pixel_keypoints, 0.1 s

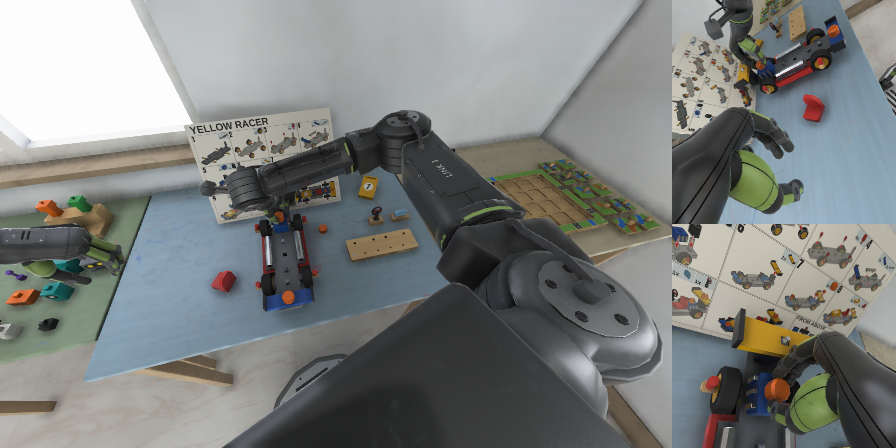R -162 -25 633, 0 62 79, 14 -78 61, 21, tips 15 29 124, 24 64 126, 6 64 125, -10 43 56, -22 42 51. L -467 97 445, -1 62 78, -84 42 -35, 33, tips 16 -23 124, 24 -70 126, 6 -71 125, -10 -41 66, -21 -39 59. Base. Camera 589, 0 -62 -78

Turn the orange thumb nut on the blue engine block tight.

R432437499439496495444476503t500498500i500501500m500502500r500500500l501499500 L201520500249581502277563498t500500500l501500499 B500500500
